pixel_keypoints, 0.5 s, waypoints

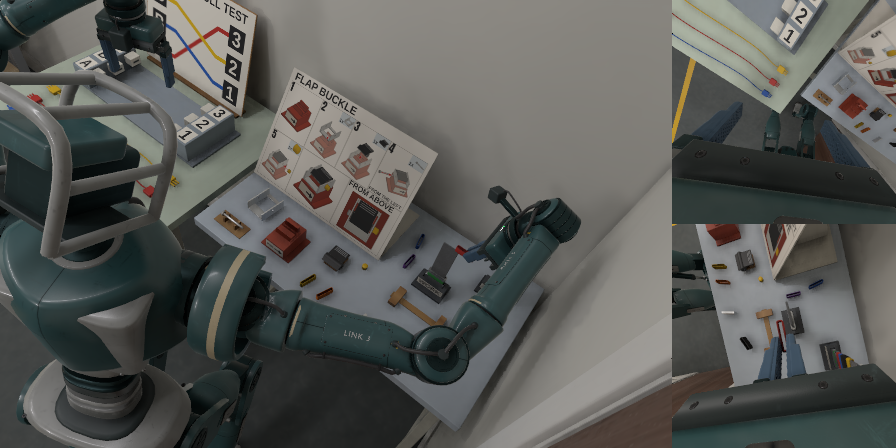R 276 61 995, -42 31 85, 64 -56 53, 8. L -390 -304 989, -11 59 80, 95 29 -9, 110. Base. Camera 1011, 11 -59 -80

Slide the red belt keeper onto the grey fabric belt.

R673513512627544512633534509 L293191500 B500500500
